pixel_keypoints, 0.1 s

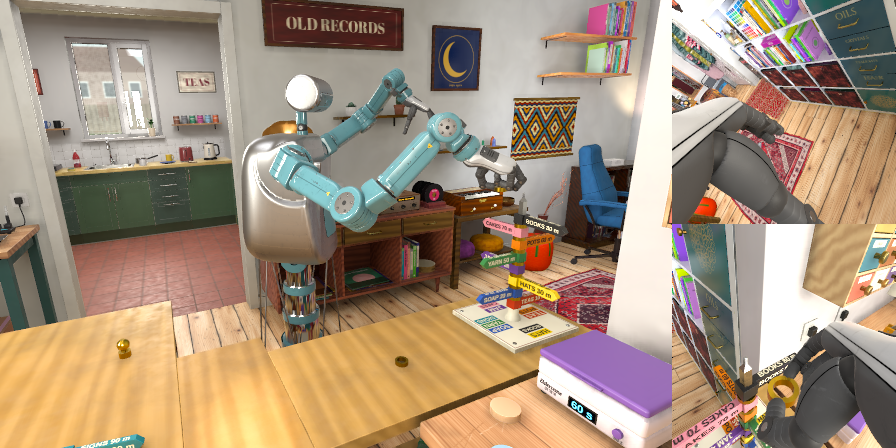R 403 -80 961, 36 69 63, 79 14 -60, 15, tips 17 26 107, 17 66 108, 6 45 63. L 330 -365 1548, 3 96 26, -99 0 11, 96, tips 15 12 123, 21 -106 124, 4 -106 125. Base. Camera 559, -3 -96 -26

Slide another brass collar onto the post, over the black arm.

R676385522675443516684444526t500507497i501491497m500500500 L583312500568361500598359500 B500500500
